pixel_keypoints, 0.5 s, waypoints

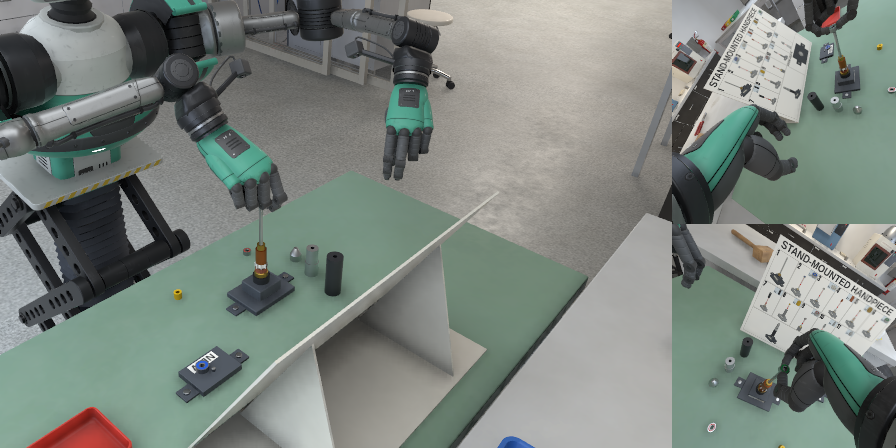R -112 -25 911, 10 75 66, 77 36 -53, 4, tips 17 32 107, 19 58 109, 7 45 63, -10 42 56, -22 42 51. L 98 -101 1043, -6 84 54, 9 -53 84, 36, tips 15 -21 125, 23 -72 126, 6 -72 125, -10 -40 66, -21 -39 59. Base. Camera 656, 6 -83 -55

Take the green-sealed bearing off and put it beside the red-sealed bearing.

R410362492421459491430466494t502517490i503483488m500500500r500501500l500500500 L564313500555400502555424498t500500500m500501500r500500500l500500500 B500500500
